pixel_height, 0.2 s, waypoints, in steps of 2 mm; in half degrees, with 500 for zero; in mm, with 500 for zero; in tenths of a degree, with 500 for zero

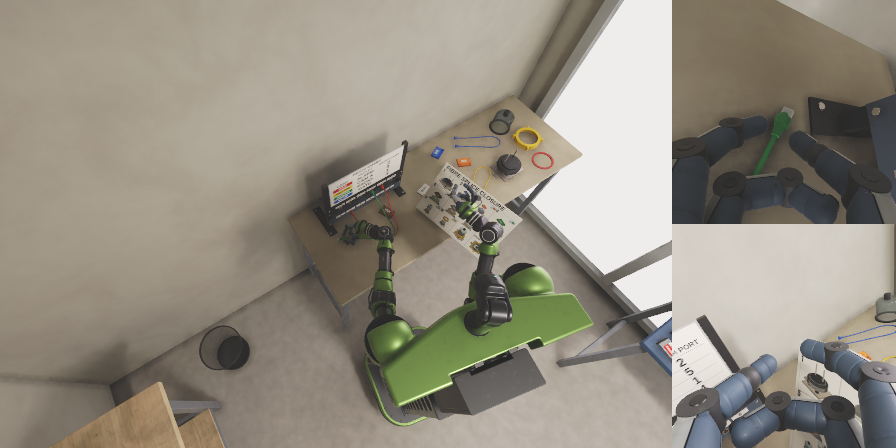R 460 1316 813, -7 15 99, 97 24 3, 0, tips 0 -14 147, 12 22 147, -12 -22 98. L -28 1672 761, -72 69 1, -39 -41 82, 0, tips 0 13 146, 12 -21 147, -12 22 97. Base. Camera 2552, -4 89 45, 100 5 0

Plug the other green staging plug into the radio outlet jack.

R459187618t500500500i500501500m500500499 L342236435505506501500t500500499i500499499m500500500 B500500500
